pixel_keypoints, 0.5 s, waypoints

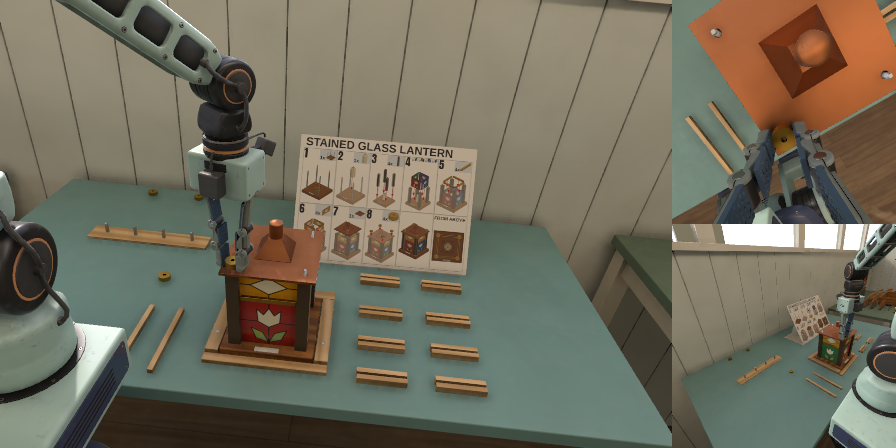R -169 50 761, -7 85 52, 93 24 -27, 23. Base. Camera 657, 8 -85 -51

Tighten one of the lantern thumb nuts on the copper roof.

R392447500381537503412551497
